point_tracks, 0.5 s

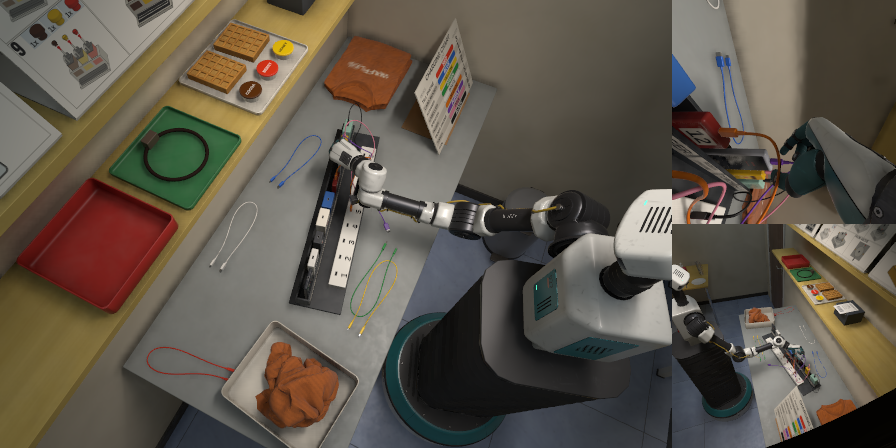R 21 -249 1452, 7 -42 90, -92 -37 -10, 13, tips 15 27 124, 15 67 125, 6 43 75, -10 40 66, -22 39 59. Base. Camera 1352, 2 -45 -89
0: (339.1, 159.4, 1.343)
1: (345.9, 151.1, 1.453)
2: (336.7, 147.3, 1.450)
3: (0.015, 0.027, 0.124)
4: (0.015, 0.067, 0.125)
5: (0.006, 0.043, 0.075)
6: (-0.010, 0.040, 0.066)
7: (-0.022, 0.039, 0.059)
base: (0.000, 0.000, 0.000)

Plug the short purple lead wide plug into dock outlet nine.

0: (337.7, 157.0, 1.273)
1: (345.4, 148.1, 1.382)
2: (336.0, 143.9, 1.379)
3: (0.015, 0.026, 0.124)
4: (0.015, 0.068, 0.125)
7: (-0.021, 0.040, 0.058)
